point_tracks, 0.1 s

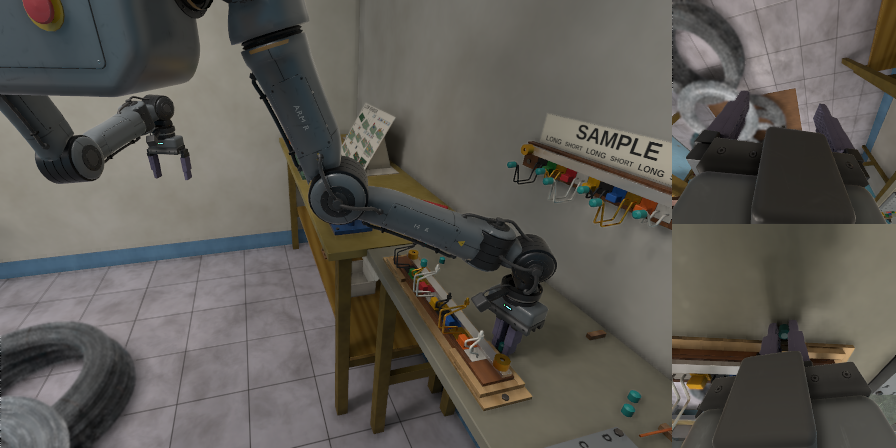R 344 247 726, -1 89 46, 48 40 -78, 15. L -526 -159 1142, 0 89 46, 99 7 -13, 94. Base. Camera 1387, 0 -89 -46
0: (517.1, 296.8, 0.671)
1: (495.7, 337.6, 0.740)
2: (510.5, 349.2, 0.712)
10: (163.6, 136.3, 1.087)
11: (188.3, 174.5, 1.134)
12: (155.4, 172.6, 1.149)
base: (0.000, 0.000, 0.000)

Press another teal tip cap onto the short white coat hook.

0: (517.3, 296.7, 0.671)
1: (499.0, 340.0, 0.733)
2: (507.4, 346.5, 0.718)
10: (163.5, 136.3, 1.087)
11: (188.3, 174.5, 1.134)
12: (155.4, 172.7, 1.149)
